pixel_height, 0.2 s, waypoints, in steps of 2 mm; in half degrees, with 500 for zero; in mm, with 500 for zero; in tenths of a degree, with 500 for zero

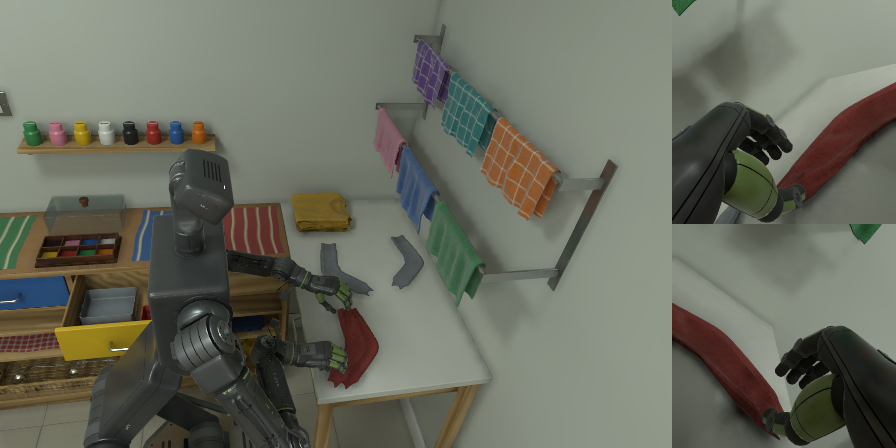R 107 1164 872, 58 81 8, 81 -58 11, 35, tips 15 21 125, 21 72 125, 4 72 125, -12 72 121, -28 74 109. L 125 1165 1090, 56 82 -12, -80 58 17, 36, tips 15 -21 124, 21 -72 125, 4 -72 125, -12 -72 122, -28 -75 109. Base. Camera 1383, 6 60 79, 100 -10 0

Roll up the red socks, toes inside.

R332358120500499501501t500500500i500500500m500500499r500501500l500500500 L338302121500501500500t500500500i500500500m500499500r500500500l499500500 B500500500
